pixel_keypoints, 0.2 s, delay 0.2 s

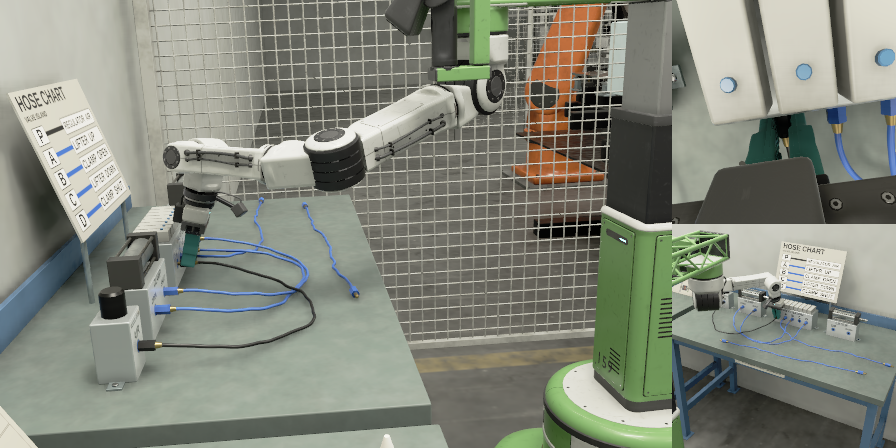R -312 74 1456, -22 95 24, -8 -26 96, 14. Base. Camera 503, -4 -96 -27

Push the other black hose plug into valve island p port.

R356471499345553504347549495 B500500500
